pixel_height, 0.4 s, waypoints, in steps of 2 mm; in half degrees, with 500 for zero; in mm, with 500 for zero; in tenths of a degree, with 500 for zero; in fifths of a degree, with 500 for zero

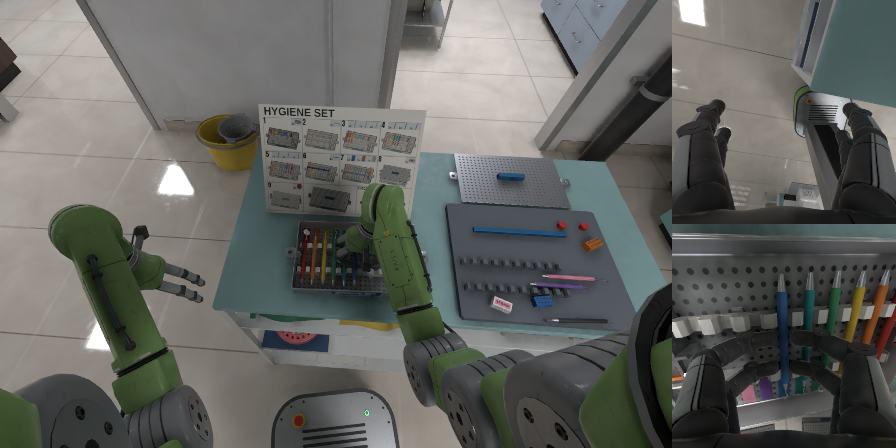R 50 765 380, -18 98 1, -98 -18 5, 12, tips 18 -14 131, 18 14 131, -18 14 131, -18 -14 131. L -367 656 245, 0 100 0, 100 0 10, 126, tips 18 74 147, 18 -74 147, -18 -74 147, -18 74 147. Base. Head -6 57. Camera 1643, 0 84 54, 100 0 0

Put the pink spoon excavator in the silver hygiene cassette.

R354256444500500500501t500500500i500501500m500500500r500499500 L162292494 B500500500
